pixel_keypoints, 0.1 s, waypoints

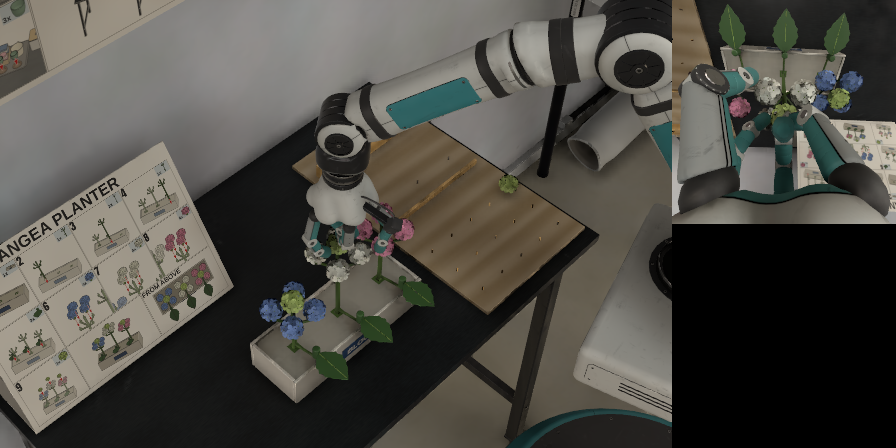R 10 28 1675, 0 65 76, -99 -8 7, 55, tips 0 -57 147, -10 4 127, 16 23 147, 12 -17 101, -25 -8 147. Base. Camera 1545, 0 -65 -76

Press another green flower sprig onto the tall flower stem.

R505446503527527503482520503t500500500i499500499m496497498r500500503l505503498 B500500500
